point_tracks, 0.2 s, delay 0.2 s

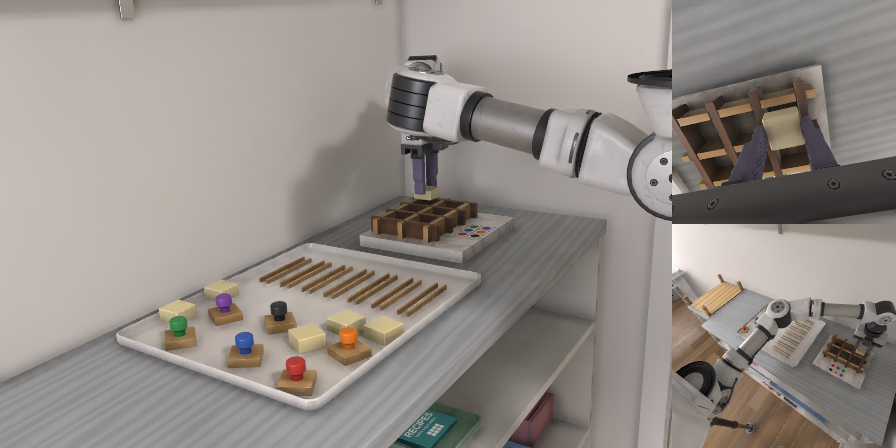R 182 -78 1422, 6 95 30, 58 -28 77, 38. Base. Camera 435, -6 -95 -29
0: (423.5, 125.4, 1.386)
1: (417.9, 187.8, 1.400)
2: (431.6, 181.2, 1.444)
base: (0.000, 0.000, 0.000)

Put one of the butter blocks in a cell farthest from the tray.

0: (423.8, 134.2, 1.391)
1: (417.9, 196.2, 1.405)
2: (431.3, 189.5, 1.448)
